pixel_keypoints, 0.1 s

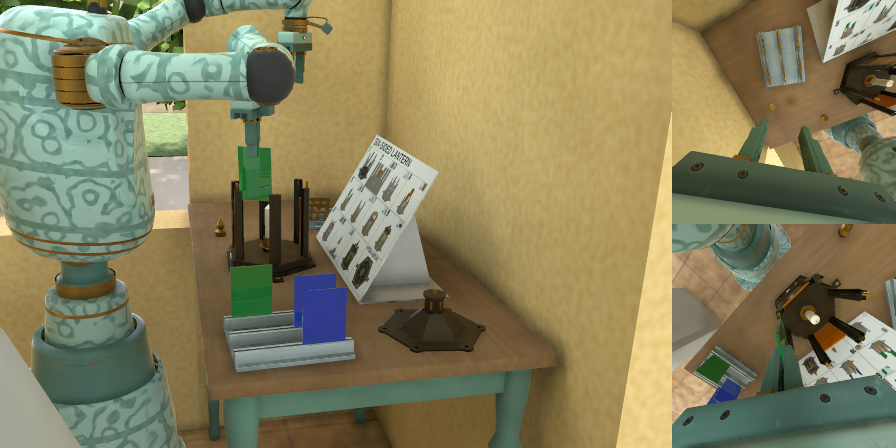R -174 -152 1457, 0 96 28, 29 -27 92, 3. L -108 -380 1825, -3 96 29, -40 25 -88, 43. Base. Camera 1336, 2 -96 -29

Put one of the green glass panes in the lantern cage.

R417325505417411508420409504 L459213500 B500500500
